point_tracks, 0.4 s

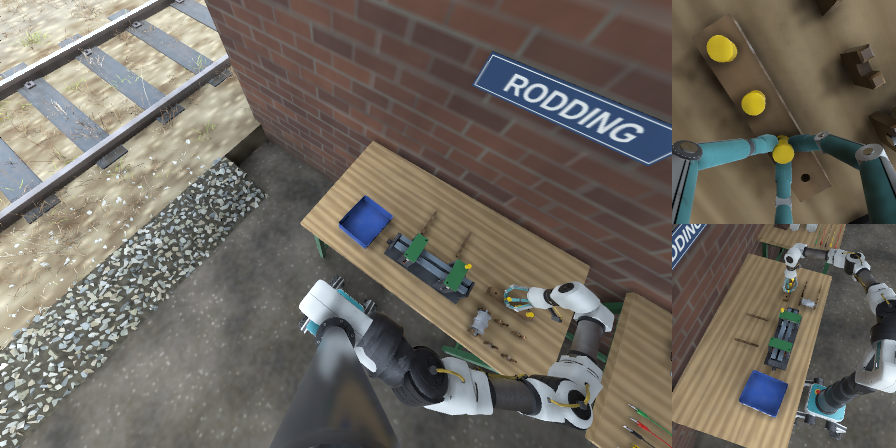R 779 341 1013, -5 35 94, -99 -14 0, 10, tips 0 -13 199, 9 6 200, -10 5 200. Base. Camera 1120, -1 -36 -93
0: (530.3, 297.3, 0.901)
1: (510.7, 298.8, 1.013)
2: (504.0, 297.9, 1.013)
3: (0.000, -0.013, 0.199)
4: (0.009, 0.006, 0.200)
5: (-0.010, 0.005, 0.200)
base: (0.000, 0.000, 0.000)

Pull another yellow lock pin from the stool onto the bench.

0: (530.3, 297.2, 0.900)
1: (509.6, 298.5, 1.013)
2: (505.2, 297.9, 1.013)
3: (0.000, -0.008, 0.198)
4: (0.003, 0.003, 0.198)
5: (-0.005, 0.002, 0.197)
